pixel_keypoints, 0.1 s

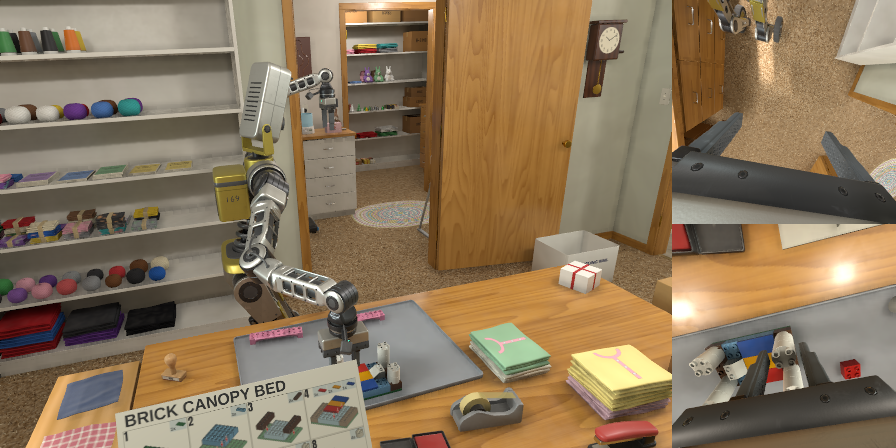R 22 359 1054, 5 94 35, -95 15 -27, 42. L -34 -432 1923, 5 94 35, -27 -33 91, 110. Base. Camera 795, -4 -94 -35

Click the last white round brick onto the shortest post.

R505649494 L490310500 B500500500
